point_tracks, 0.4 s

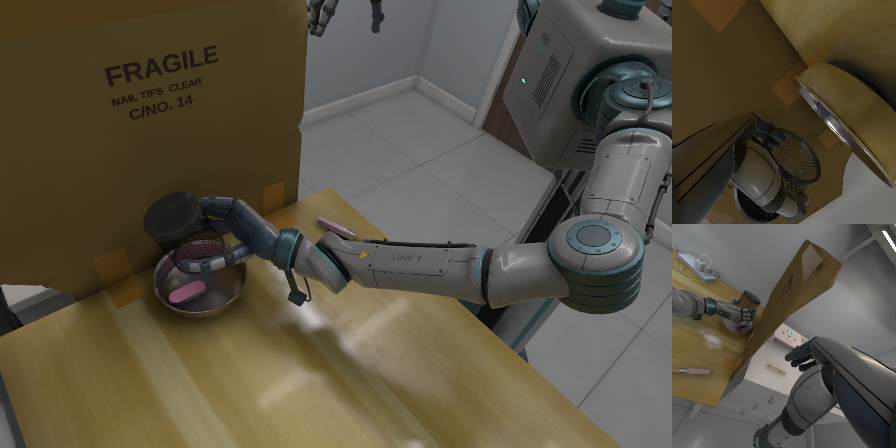R 19 -341 770, -11 70 71, -90 23 -37, 93, tips 15 -10 122, 21 103 119, 4 105 123, -13 105 119, -28 101 98. L -223 28 670, -92 17 -36, 37 70 -61, 73, tips 15 -3 122, 22 -93 122, 4 -90 123, -12 -90 119, -28 -86 105. Camera 641, 11 -70 -71
0: (356.1, -51.9, 0.685)
1: (374.4, 24.4, 0.791)
2: (316.3, 28.8, 0.750)
3: (0.015, -0.010, 0.122)
4: (0.021, 0.103, 0.119)
5: (0.004, 0.105, 0.123)
6: (-0.013, 0.105, 0.119)
7: (-0.028, 0.101, 0.098)
10: (264.9, 227.6, 0.713)
11: (192.9, 264.7, 0.641)
12: (182.5, 220.0, 0.698)
13: (0.015, -0.003, 0.122)
14: (0.022, -0.093, 0.122)
15: (0.004, -0.090, 0.123)
16: (-0.012, -0.090, 0.119)
17: (-0.028, -0.086, 0.105)

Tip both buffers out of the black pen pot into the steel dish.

0: (356.2, -52.0, 0.685)
1: (374.5, 24.4, 0.791)
2: (316.4, 28.8, 0.750)
10: (265.8, 229.2, 0.717)
11: (192.9, 258.5, 0.645)
12: (184.8, 223.2, 0.697)
13: (0.013, -0.028, 0.119)
14: (0.021, -0.086, 0.123)
15: (0.004, -0.079, 0.122)
16: (-0.012, -0.085, 0.120)
